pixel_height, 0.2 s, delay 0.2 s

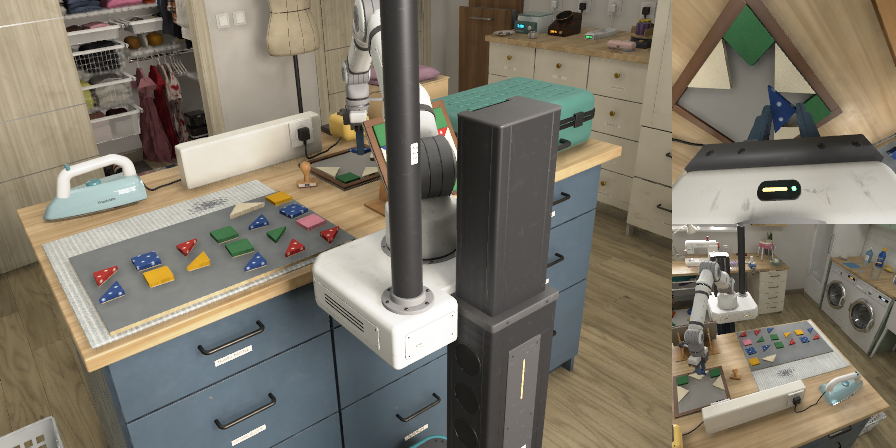R 26 606 1705, 0 100 -1, -6 -1 -100, 35. Base. Camera 683, -3 45 89, 100 8 0

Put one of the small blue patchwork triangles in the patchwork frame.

R373140075501516500497 B500500500
